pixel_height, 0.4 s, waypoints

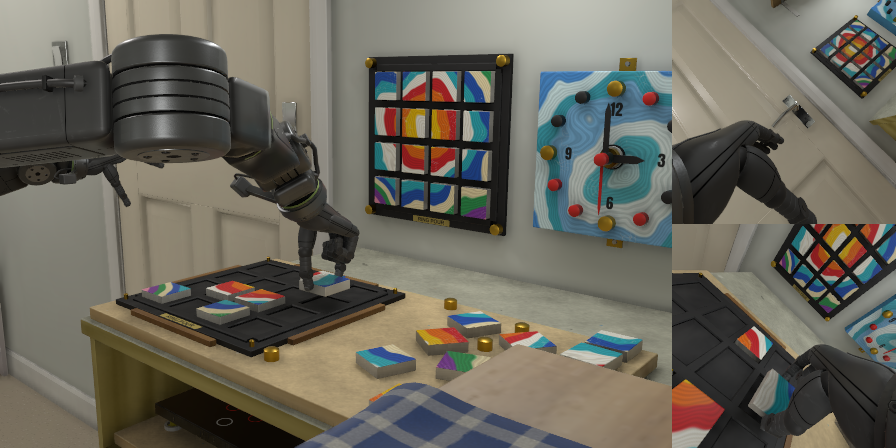R -17 278 950, 0 100 -1, 68 1 73, 31, tips 12 8 105, 13 66 105, 5 37 53, -9 35 47, -18 35 43. L -385 214 1407, 59 71 38, -60 71 -38, 81, tips 13 10 103, 18 -89 104, 3 -90 105, -11 -90 102, -24 -88 86. Base. Camera 344, 0 21 98, 100 1 0

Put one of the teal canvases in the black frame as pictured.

R324279062501500500485t500513499i501488498m500500500r500500500l500500500 L142182130
